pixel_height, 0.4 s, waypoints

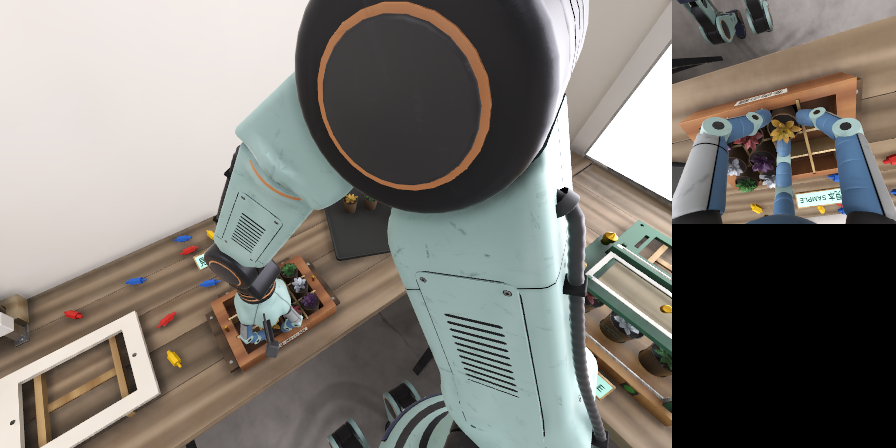R -125 607 236, 0 100 -1, -98 0 19, 32, tips 0 -25 146, 21 12 146, -20 11 146. Base. Camera 657, 0 78 63, 100 0 0

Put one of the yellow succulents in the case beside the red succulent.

R271323049500499500509t500495500i503502500m497502500 B500500500
